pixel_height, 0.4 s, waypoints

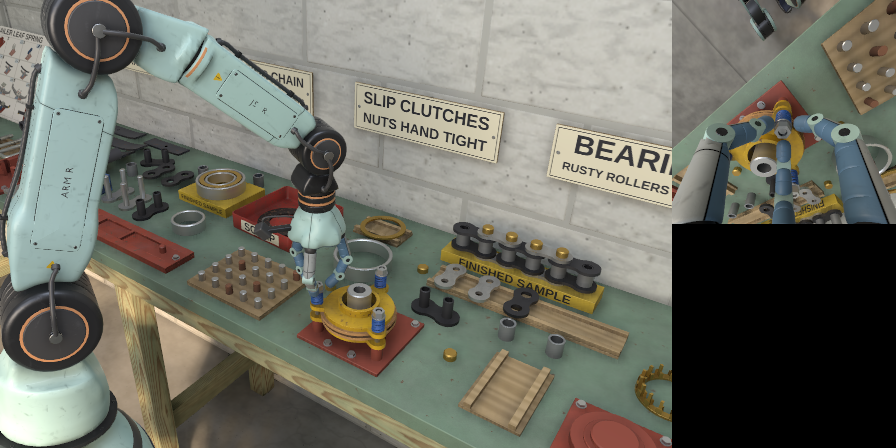R -29 596 853, 0 100 0, 24 0 97, 27, tips 0 -21 146, 19 11 146, -19 10 146. Base. Camera 707, 0 49 87, 100 0 0

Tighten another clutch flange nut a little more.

R317282109500500500494t500504500i497498500m504498500 B500501500
